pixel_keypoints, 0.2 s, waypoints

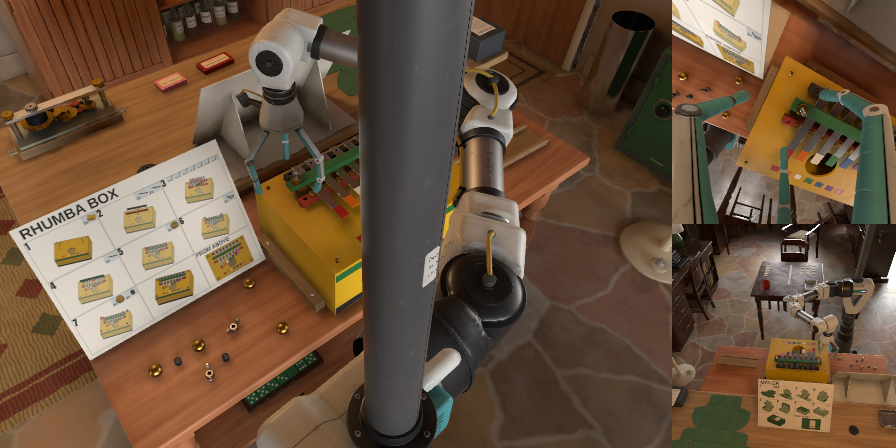R -102 -97 1111, -1 65 76, 83 -42 37, 120, tips 0 -65 200, 58 33 199, -58 34 200. Base. Camera 1759, 0 -66 -76

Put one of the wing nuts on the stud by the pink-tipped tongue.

R439382493419465497468432490t500512500i490494500m510494500 B500500500
